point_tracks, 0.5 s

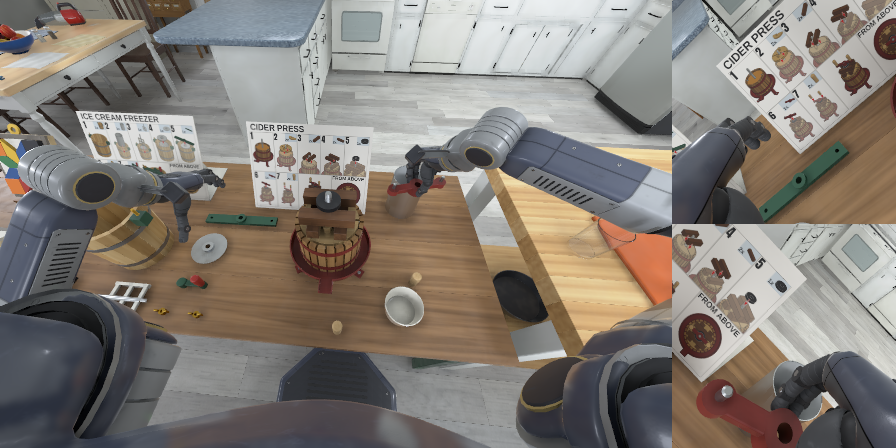R 204 -99 571, 0 57 82, -15 -81 57, 32, tips 16 23 124, 23 68 125, 6 70 126, -10 43 56, -22 42 51. L -301 -28 520, 0 58 81, -18 80 -57, 96, tips 15 34 109, 21 -126 109, 4 -128 111, -13 -128 107, -30 -122 87. Base. Head 5 54. Camera 671, 0 -58 -81
0: (431.7, 143.4, 0.473)
1: (418.8, 191.4, 0.557)
2: (411.7, 177.0, 0.586)
3: (0.016, 0.023, 0.124)
4: (0.023, 0.068, 0.125)
5: (0.006, 0.070, 0.126)
6: (-0.010, 0.043, 0.056)
7: (-0.022, 0.042, 0.051)
10: (174.9, 171.2, 0.422)
11: (191.5, 231.6, 0.486)
12: (217.0, 192.9, 0.553)
13: (0.015, 0.034, 0.109)
14: (0.021, -0.126, 0.109)
15: (0.004, -0.128, 0.111)
16: (-0.013, -0.128, 0.107)
17: (-0.030, -0.122, 0.087)
base: (0.000, 0.000, 0.000)
head: (0.088, 0.949)

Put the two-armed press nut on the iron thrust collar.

0: (402.6, 110.4, 0.391)
1: (392.9, 170.3, 0.479)
2: (385.4, 159.4, 0.499)
3: (0.017, 0.042, 0.119)
4: (0.022, 0.060, 0.123)
5: (0.005, 0.059, 0.122)
7: (-0.021, 0.042, 0.051)
10: (174.8, 171.3, 0.422)
11: (191.4, 231.7, 0.486)
12: (216.9, 192.9, 0.553)
13: (0.015, 0.034, 0.108)
17: (-0.030, -0.123, 0.087)
head: (0.086, 0.950)
